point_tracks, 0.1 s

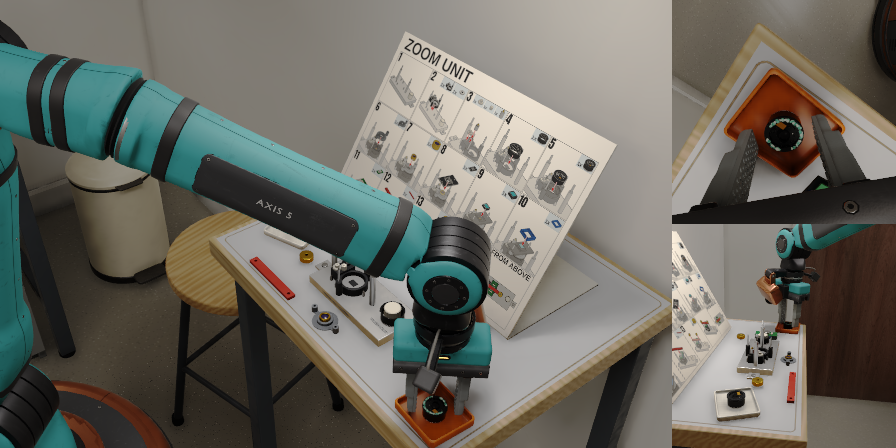R 124 220 988, 1 79 62, -100 -5 7, 47. Camera 814, -1 -79 -62
0: (441.7, 332.7, 0.913)
1: (461.6, 402.1, 0.985)
2: (407.7, 398.7, 0.990)

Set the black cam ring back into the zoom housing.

0: (438.3, 314.5, 0.915)
1: (458.3, 385.1, 0.987)
2: (404.5, 381.8, 0.991)
